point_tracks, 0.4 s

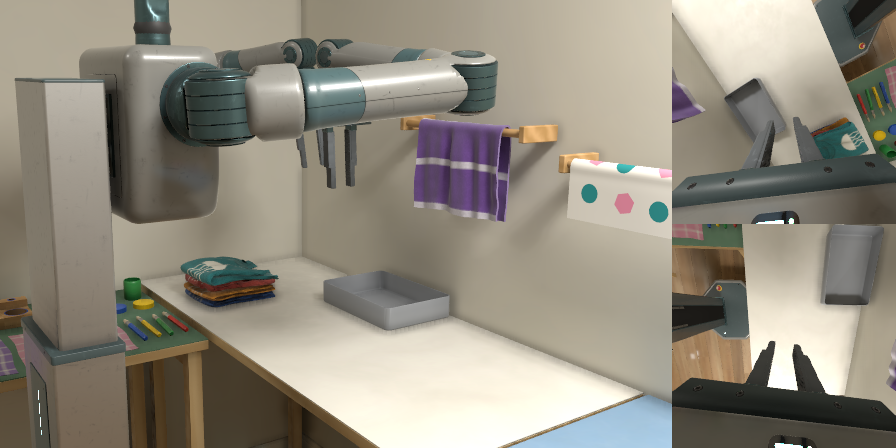R 10 -90 1594, 3 98 22, 90 -12 42, 33. L -56 -153 1839, 11 97 23, -97 16 -19, 35. Base. Camera 631, 1 -98 -20
0: (338.2, 123.6, 1.568)
1: (328.6, 181.7, 1.583)
2: (351.0, 179.2, 1.605)
10: (306.3, 111.3, 1.811)
11: (301.4, 161.9, 1.834)
12: (323.2, 158.7, 1.844)
base: (0.000, 0.000, 0.000)

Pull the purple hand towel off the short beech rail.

0: (367.2, 90.8, 1.544)
1: (360.3, 150.7, 1.562)
2: (383.1, 146.3, 1.588)
10: (321.0, 84.9, 1.783)
11: (317.6, 137.0, 1.805)
12: (339.6, 132.2, 1.826)
